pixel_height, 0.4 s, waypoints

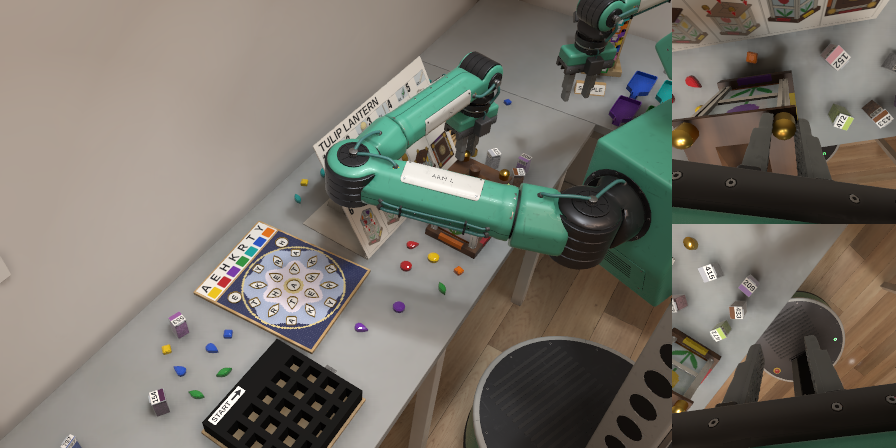R 540 914 1265, 1 100 0, 97 -1 22, 40. L 285 992 1154, 0 100 0, 83 0 57, 22. Base. Camera 1176, -1 73 68, 100 1 0

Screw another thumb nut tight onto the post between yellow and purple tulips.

R575092261 L465151182500602500478 B500500500
